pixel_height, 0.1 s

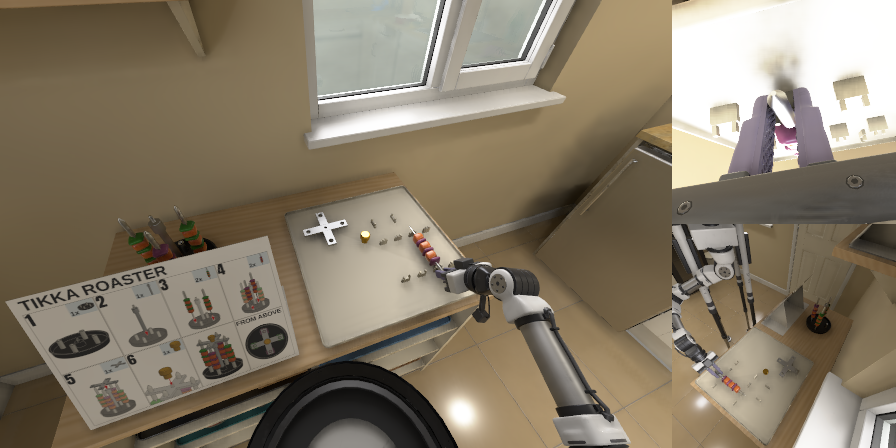R 302 628 396, -21 77 61, -95 0 -32, 16. Base. Head 8 47. Camera 656, 0 73 68, 100 0 0

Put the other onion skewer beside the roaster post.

R443272028500500500484 B500500500
